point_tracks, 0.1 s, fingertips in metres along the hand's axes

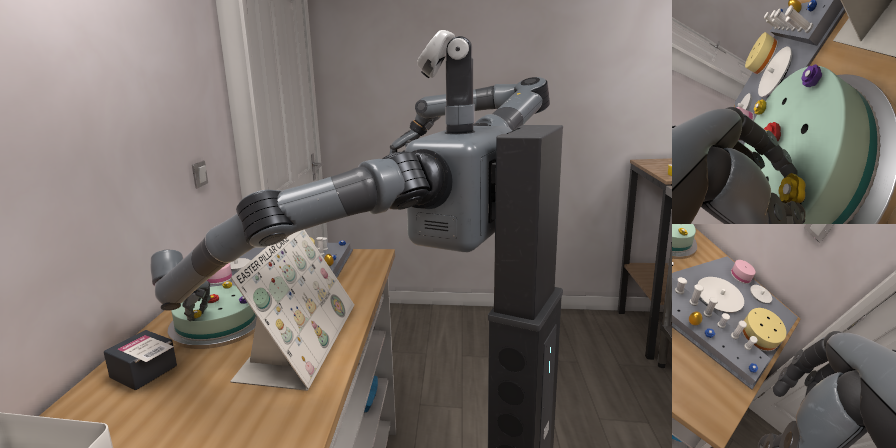R 237 -200 1821, 8 96 28, -98 3 20, 22, tips 17 20 124, 26 73 125, 6 43 75, -13 40 67. L -374 232 1357, -18 87 46, -32 40 -86, 11, tips 16 -27 123, 25 -64 125, 6 -45 63, -14 -42 57. Base. Camera 671, -8 -95 -29
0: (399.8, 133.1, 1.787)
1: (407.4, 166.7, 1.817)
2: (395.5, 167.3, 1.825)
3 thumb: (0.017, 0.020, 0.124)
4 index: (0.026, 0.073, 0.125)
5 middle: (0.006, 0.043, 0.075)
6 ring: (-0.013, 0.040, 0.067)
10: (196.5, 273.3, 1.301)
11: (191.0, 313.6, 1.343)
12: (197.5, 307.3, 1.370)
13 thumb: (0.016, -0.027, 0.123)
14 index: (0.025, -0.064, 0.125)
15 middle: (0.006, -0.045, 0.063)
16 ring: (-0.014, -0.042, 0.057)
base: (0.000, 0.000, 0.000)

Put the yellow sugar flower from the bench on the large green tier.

0: (399.4, 133.1, 1.787)
1: (407.0, 166.7, 1.817)
2: (395.0, 167.3, 1.825)
3 thumb: (0.017, 0.019, 0.124)
5 middle: (0.006, 0.044, 0.074)
6 ring: (-0.013, 0.040, 0.066)
10: (196.3, 274.5, 1.301)
11: (191.9, 313.9, 1.347)
12: (196.1, 309.8, 1.365)
13 thumb: (0.017, -0.031, 0.122)
14 index: (0.025, -0.060, 0.124)
16 ring: (-0.013, -0.043, 0.056)
